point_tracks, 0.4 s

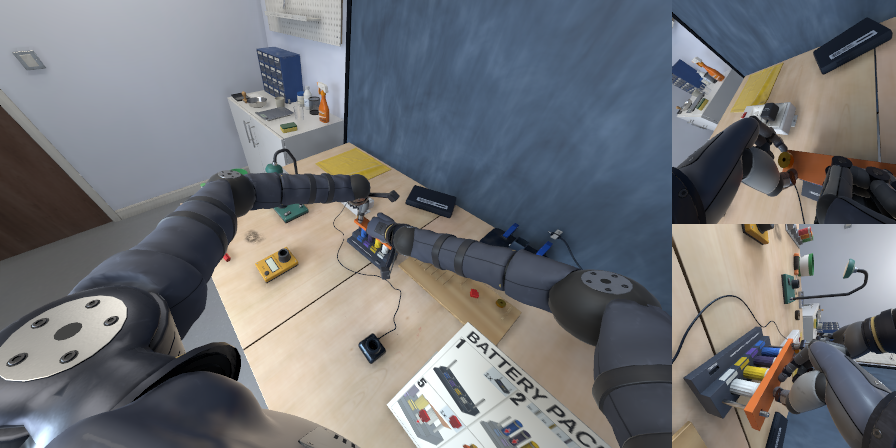R 158 33 770, 39 12 91, -81 -42 40, 2, tips 15 34 124, 16 58 125, 6 44 74, -10 40 66, -21 39 59. L 91 -30 825, 0 70 71, -20 70 -69, 17, tips 15 -25 124, 15 -68 125, 7 -45 67, -10 -42 60, -21 -40 55. Base. Head 29 46. Camera 687, 0 -70 -71
0: (373.8, 229.5, 0.660)
1: (385.0, 234.3, 0.766)
2: (379.2, 231.5, 0.774)
3: (0.015, 0.034, 0.124)
4: (0.016, 0.058, 0.125)
5: (0.006, 0.044, 0.074)
6: (-0.010, 0.040, 0.066)
7: (-0.021, 0.039, 0.059)
10: (363.4, 187.4, 0.739)
11: (359.8, 218.1, 0.812)
12: (361.0, 211.2, 0.838)
13: (0.015, -0.025, 0.124)
14: (0.015, -0.068, 0.125)
15: (0.007, -0.045, 0.067)
16: (-0.010, -0.042, 0.060)
17: (-0.021, -0.040, 0.055)
base: (0.000, 0.000, 0.000)
head: (0.498, 0.798)

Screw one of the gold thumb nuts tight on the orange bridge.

0: (373.5, 231.1, 0.666)
1: (385.2, 236.2, 0.771)
2: (378.6, 233.0, 0.781)
3: (0.016, 0.034, 0.124)
4: (0.015, 0.062, 0.126)
5: (0.006, 0.044, 0.075)
7: (-0.021, 0.039, 0.060)
10: (363.4, 187.4, 0.742)
11: (360.0, 216.4, 0.820)
12: (360.7, 212.7, 0.834)
13: (0.014, -0.041, 0.121)
14: (0.017, -0.053, 0.122)
15: (0.007, -0.045, 0.068)
16: (-0.010, -0.042, 0.061)
17: (-0.021, -0.041, 0.055)
